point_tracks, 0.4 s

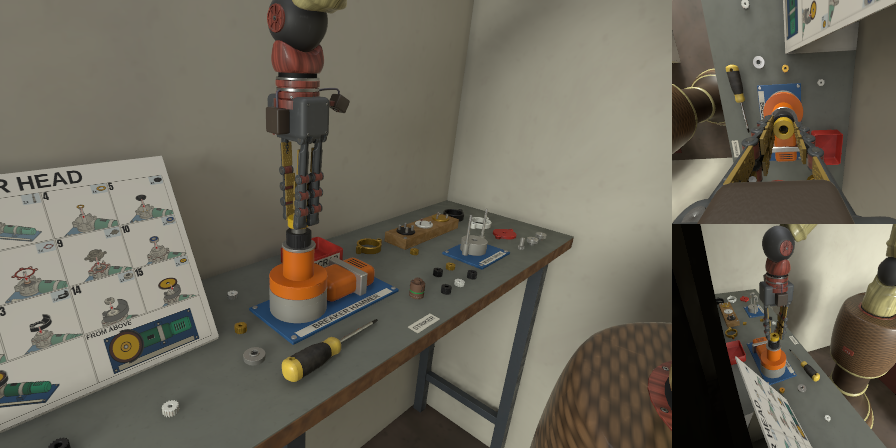R -62 -22 675, -3 93 36, -67 -29 68, 32. Camera 411, 3 -93 -36
0: (296.7, 134.8, 0.631)
1: (306.6, 214.0, 0.657)
2: (287.1, 205.5, 0.692)

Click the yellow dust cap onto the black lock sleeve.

0: (297.6, 146.3, 0.637)
1: (305.0, 223.3, 0.667)
2: (290.1, 216.3, 0.694)
